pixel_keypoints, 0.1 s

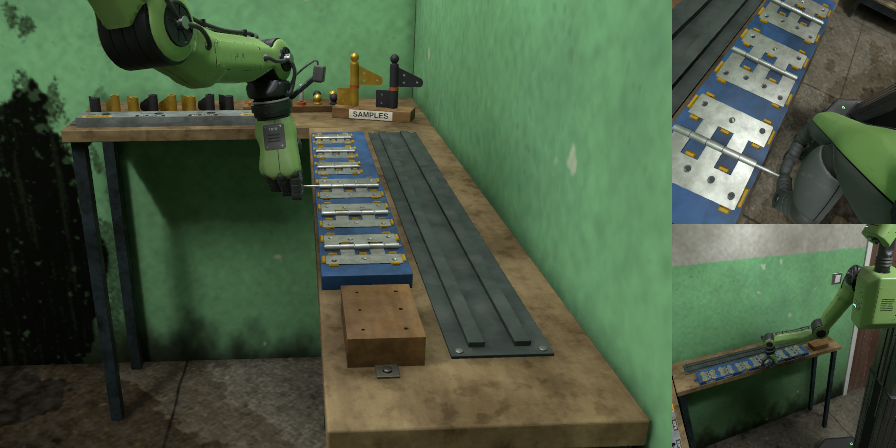R -64 -58 1188, 17 57 80, 1 81 -58, 0, tips 18 39 106, 20 52 108, 7 45 62, -10 43 56. Base. Camera 406, 0 -93 -37

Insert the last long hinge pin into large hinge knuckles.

R451376500466439501465456498t503511494i501489493m500500500r500500500 B500500500
